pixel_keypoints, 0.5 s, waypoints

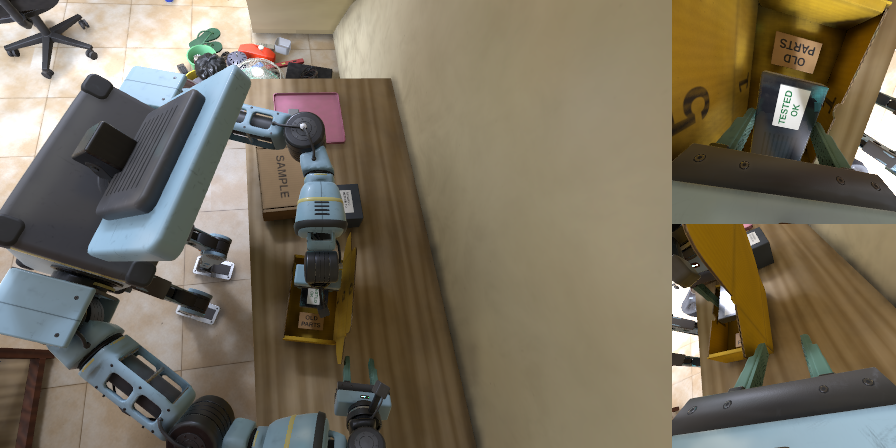R 54 329 811, 0 -43 90, 99 14 7, 46. L -55 168 939, -11 36 93, -99 -12 -7, 75. Base. Camera 1022, 12 -37 -92

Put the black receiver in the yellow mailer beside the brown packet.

R526777500 L481583567464594560493598558 B500500500
